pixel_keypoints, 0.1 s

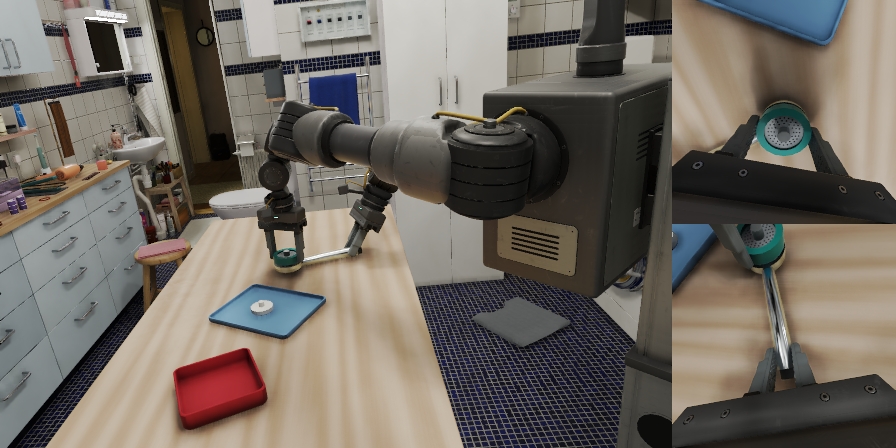R 38 64 1250, -42 89 17, -28 -30 91, 21. L -121 76 1204, 9 94 33, -90 -6 43, 67. Base. Camera 506, -10 -94 -34

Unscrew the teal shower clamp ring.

R534473500515539503511533497 L444476500434547484465542516 B500500500
